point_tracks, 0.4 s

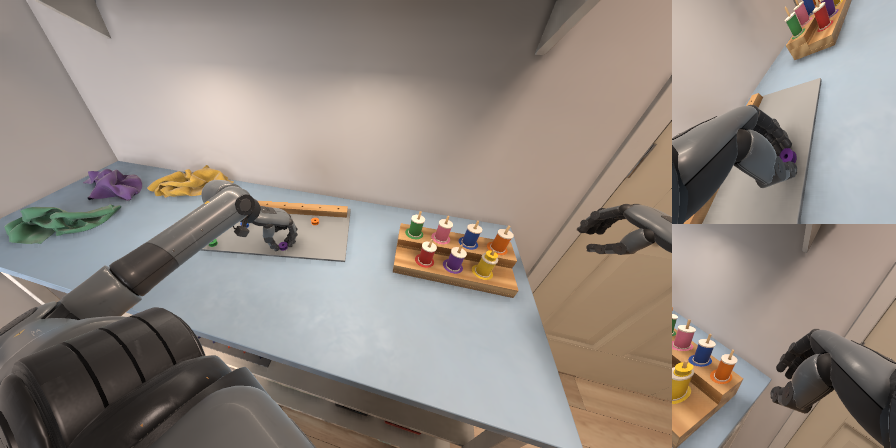R 526 28 540, -18 36 91, 7 -92 38, 23, tips 17 27 123, 25 66 125, 6 66 125, -14 67 121. L -152 56 747, 3 76 65, -84 37 -40, 20, tips 17 -28 124, 25 -65 125, 6 -64 125, -13 -40 65. Base. Head 41 40. Camera 548, 0 -77 -64
0: (669.9, 213.3, 0.430)
1: (594.4, 246.5, 0.532)
2: (588.2, 227.0, 0.548)
3: (0.017, 0.027, 0.123)
4: (0.025, 0.066, 0.125)
5: (0.006, 0.066, 0.125)
6: (-0.014, 0.067, 0.121)
10: (274.0, 209.2, 0.668)
11: (275.0, 245.5, 0.739)
12: (288.0, 239.9, 0.755)
13: (0.017, -0.028, 0.124)
14: (0.025, -0.065, 0.125)
15: (0.006, -0.064, 0.125)
16: (-0.013, -0.040, 0.065)
base: (0.000, 0.000, 0.000)
head: (0.715, 0.697)

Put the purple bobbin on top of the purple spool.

0: (669.8, 213.2, 0.431)
1: (594.4, 246.5, 0.532)
2: (588.1, 226.9, 0.548)
6: (-0.015, 0.067, 0.121)
10: (272.6, 201.8, 0.654)
11: (276.4, 238.4, 0.727)
12: (284.5, 234.9, 0.737)
13: (0.017, -0.033, 0.123)
14: (0.025, -0.063, 0.124)
15: (0.006, -0.062, 0.124)
16: (-0.013, -0.040, 0.063)
head: (0.714, 0.697)
